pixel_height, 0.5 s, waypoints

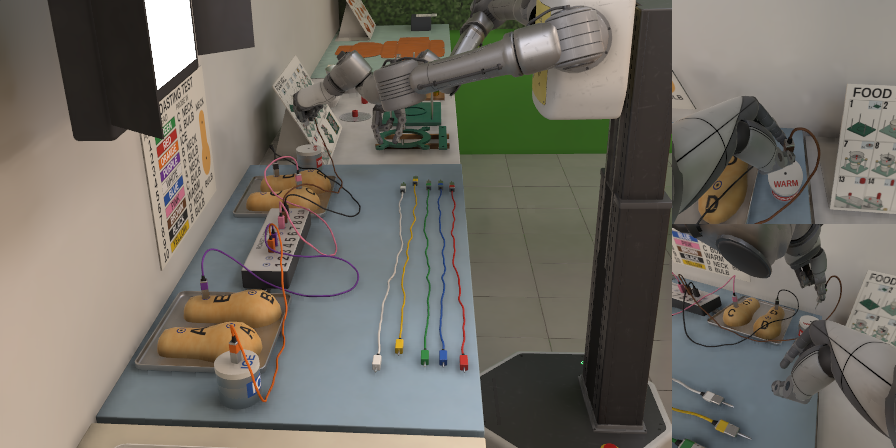R 112 693 2106, -5 91 -42, -99 0 12, 12, tips 15 30 134, 16 71 135, 7 47 80, -11 43 71. L -113 637 2162, -13 82 56, 98 0 22, 1, tips 17 -38 134, 17 -64 136, 7 -48 67, -11 -46 60. Base. Camera 801, -2 41 91, 100 5 0

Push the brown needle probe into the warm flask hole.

R387138108t501500500i500500500m500499500r500500500 L307127133505500500499t505490497i502511497m500500501r500500500 B500500500
